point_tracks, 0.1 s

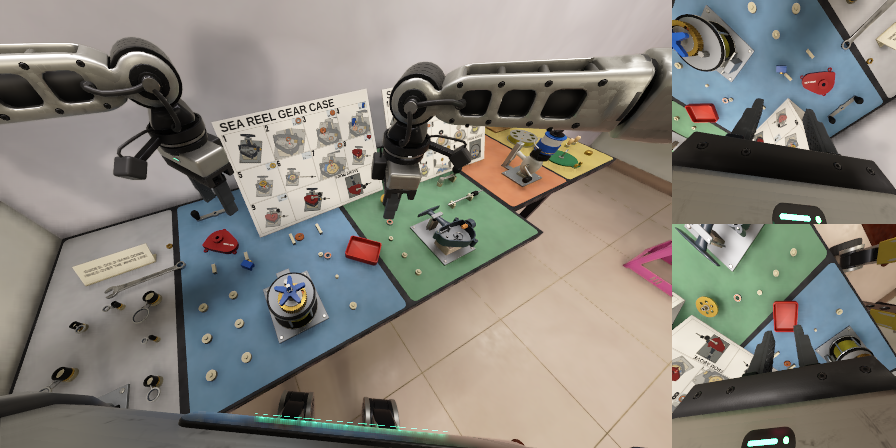R 107 -35 453, 0 64 77, -9 77 -64, 28. L -222 -43 425, 0 64 77, -84 -41 35, 56. Base. Head 4 50. Camera 1307, 0 -64 -77
0: (401.3, 153.4, 0.360)
1: (387.2, 197.4, 0.468)
2: (388.6, 214.3, 0.437)
10: (185.1, 142.0, 0.332)
11: (205.2, 192.8, 0.438)
12: (231.6, 207.9, 0.411)
base: (0.000, 0.000, 0.000)
head: (0.071, 0.874)

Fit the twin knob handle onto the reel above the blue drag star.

0: (401.4, 153.5, 0.361)
1: (387.2, 197.5, 0.468)
2: (388.6, 214.3, 0.438)
10: (182.3, 138.7, 0.338)
11: (200.0, 191.4, 0.440)
12: (230.7, 202.4, 0.421)
